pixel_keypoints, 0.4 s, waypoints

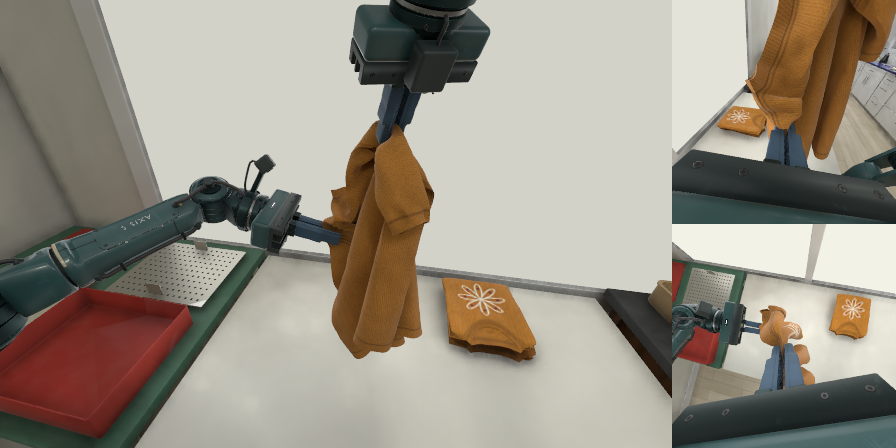R 64 -110 350, -10 56 82, 97 -12 20, 5. L -4 19 485, 96 28 0, -16 56 -81, 3. Base. Head 12 30. Camera 1365, 0 -87 -50

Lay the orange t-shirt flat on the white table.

R598200522553369512566364516 L406433421476487467479478459 B500500500 E500500
